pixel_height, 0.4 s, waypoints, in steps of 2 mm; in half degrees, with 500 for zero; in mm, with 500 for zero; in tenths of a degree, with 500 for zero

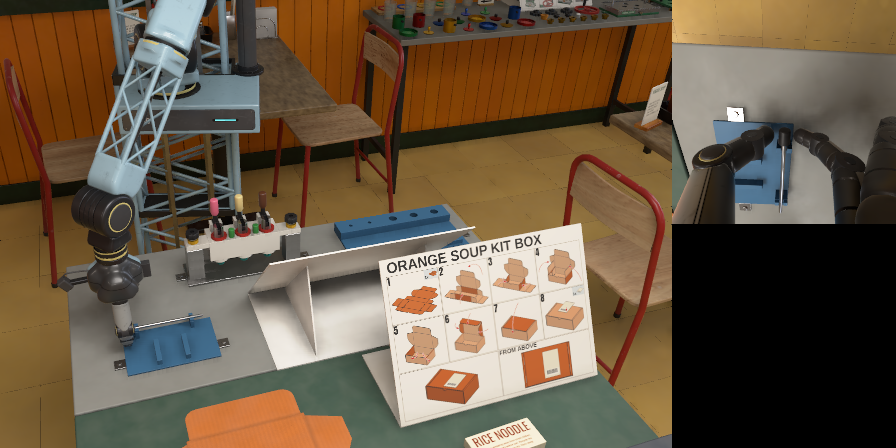R -389 955 1050, 1 100 0, -33 0 94, 26, tips 0 -26 176, 30 122 159, 0 24 178, -30 124 157. Base. Camera 1786, 2 55 83, 100 -3 0

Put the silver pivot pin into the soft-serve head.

R125327416500500500490t500506500i500503498m500494500r500500500 B500500500
